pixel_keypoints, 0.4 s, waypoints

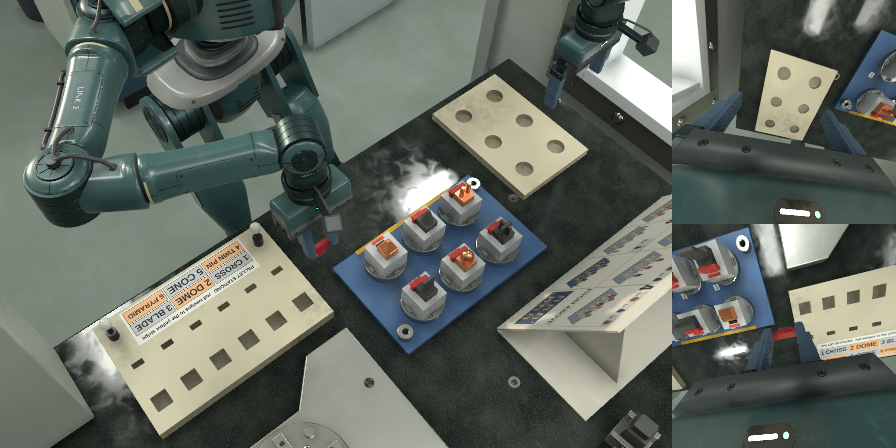R -23 29 1076, 12 64 76, -79 52 -32, 31. L 405 -241 1204, 3 53 85, -76 56 -33, 110. Base. Camera 1085, -2 -53 -85

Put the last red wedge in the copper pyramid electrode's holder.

R532419531543494524533503533 L755208500710317500759260500 B500500500
